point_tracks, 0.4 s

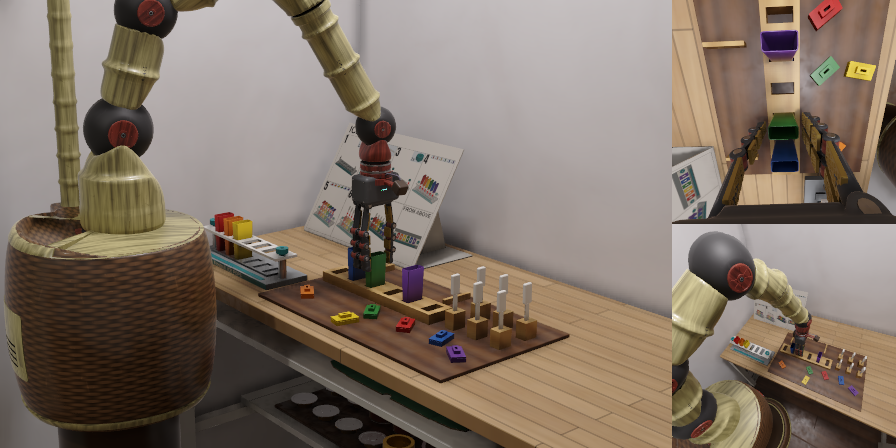R 82 69 2205, 1 96 28, -78 18 -60, 58. Base. Camera 767, 0 -96 -28
0: (374.5, 200.4, 2.172)
1: (388.5, 252.3, 2.229)
2: (360.0, 259.6, 2.182)
base: (0.000, 0.000, 0.000)

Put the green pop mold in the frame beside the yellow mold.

0: (374.5, 201.2, 2.172)
1: (384.6, 254.0, 2.222)
2: (364.1, 259.4, 2.189)
